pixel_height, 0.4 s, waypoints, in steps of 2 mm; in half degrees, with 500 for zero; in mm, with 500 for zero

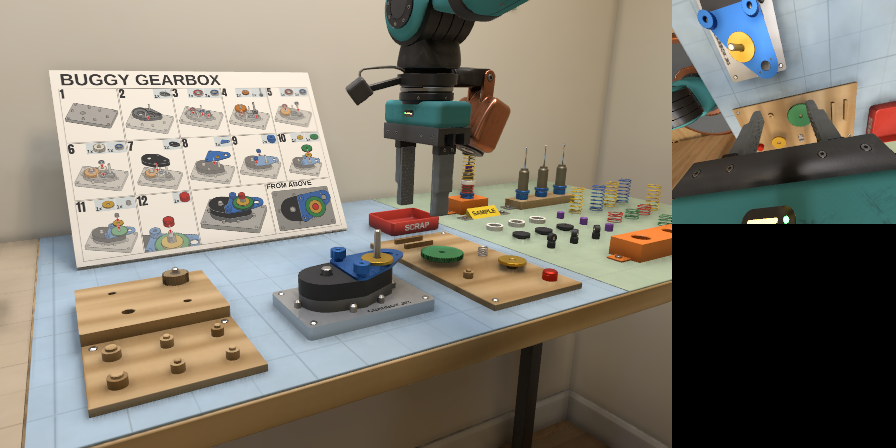R 106 140 636, -1 100 -1, -46 0 89, 60. Camera 1044, 0 26 97, 100 0 0

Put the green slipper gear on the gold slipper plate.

R442233424500500499505
